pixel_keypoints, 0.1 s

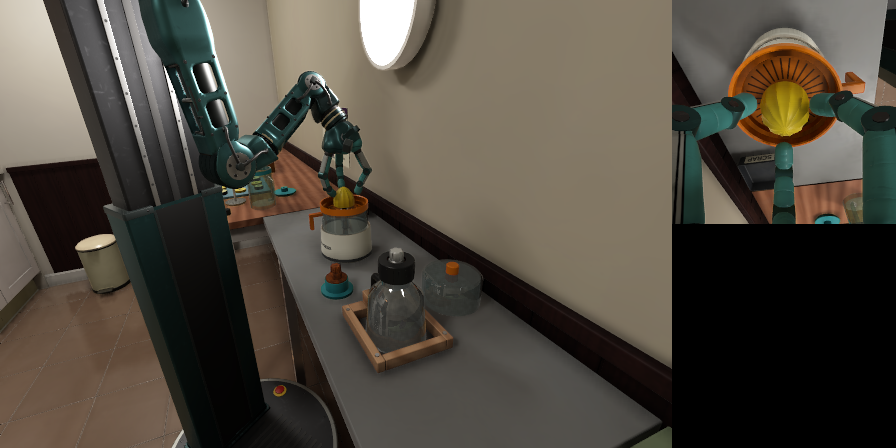R 20 -90 817, 6 92 40, -93 -9 37, 54, tips 0 -36 152, 30 17 152, -31 18 152. Base. Camera 413, -6 -92 -38

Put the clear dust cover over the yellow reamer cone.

R512359460531435460499433465t500499500i502501500m498501500 B500500500
